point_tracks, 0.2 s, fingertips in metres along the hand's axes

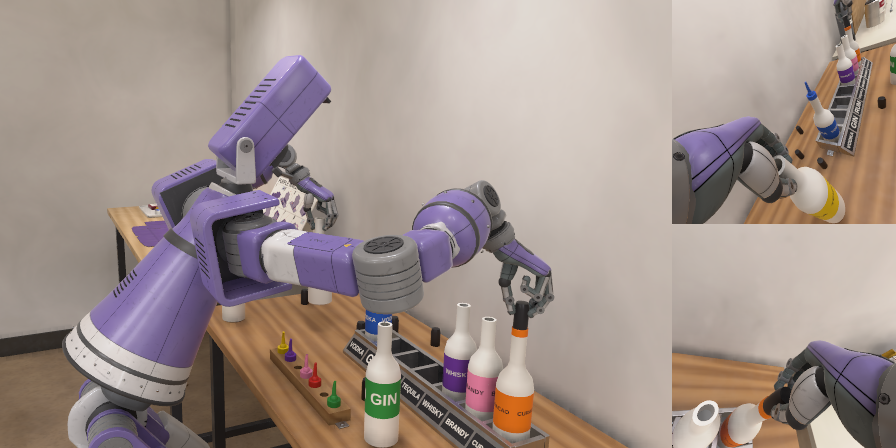R 347 156 1148, -2 98 22, 100 4 -7, 17, tips 14 27 124, 24 60 125, 5 60 125, -10 43 56. L -47 4 1766, 0 98 20, -98 -4 21, 20, tips 16 -30 124, 23 -64 125, 6 -65 125, -10 -43 55. Base. Camera 703, 2 -98 -22
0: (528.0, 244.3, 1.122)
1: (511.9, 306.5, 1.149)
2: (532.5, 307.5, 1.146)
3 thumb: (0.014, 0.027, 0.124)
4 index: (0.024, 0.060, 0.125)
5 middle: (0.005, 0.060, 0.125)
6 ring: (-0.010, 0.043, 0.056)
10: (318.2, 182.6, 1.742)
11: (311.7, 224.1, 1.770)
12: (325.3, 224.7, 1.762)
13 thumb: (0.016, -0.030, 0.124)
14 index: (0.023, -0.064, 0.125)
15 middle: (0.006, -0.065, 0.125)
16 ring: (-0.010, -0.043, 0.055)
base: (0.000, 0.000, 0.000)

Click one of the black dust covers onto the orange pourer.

0: (528.0, 243.0, 1.121)
1: (515.8, 305.5, 1.148)
2: (528.4, 306.1, 1.146)
3 thumb: (0.017, 0.057, 0.113)
4 index: (0.021, 0.044, 0.119)
5 middle: (0.006, 0.047, 0.119)
10: (320.6, 182.0, 1.721)
11: (316.8, 224.1, 1.748)
12: (325.4, 224.5, 1.742)
13 thumb: (0.018, -0.049, 0.118)
14 index: (0.021, -0.052, 0.121)
15 middle: (0.006, -0.057, 0.122)
16 ring: (-0.010, -0.043, 0.056)
